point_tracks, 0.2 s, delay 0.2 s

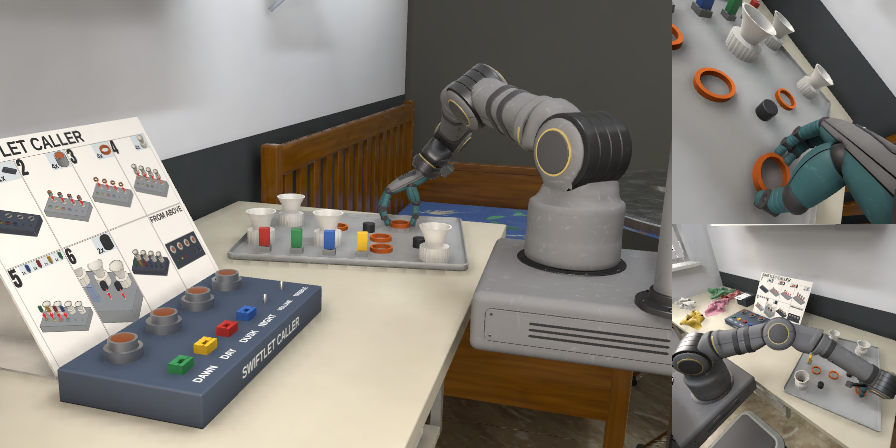R 137 -8 1589, -1 97 24, -99 -5 13, 40, tips 13 11 105, 20 64 105, 5 62 106. Base. Camera 395, 1 -97 -24
0: (400.0, 164.6, 1.560)
1: (412.0, 220.1, 1.585)
2: (384.2, 218.8, 1.593)
3: (0.013, 0.011, 0.105)
4: (0.020, 0.064, 0.105)
5: (0.005, 0.062, 0.106)
base: (0.000, 0.000, 0.000)

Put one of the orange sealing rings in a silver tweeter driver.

0: (388.2, 141.1, 1.483)
1: (396.8, 199.5, 1.511)
2: (375.8, 198.7, 1.515)
3: (0.012, 0.019, 0.104)
4: (0.020, 0.060, 0.105)
5: (0.005, 0.061, 0.104)
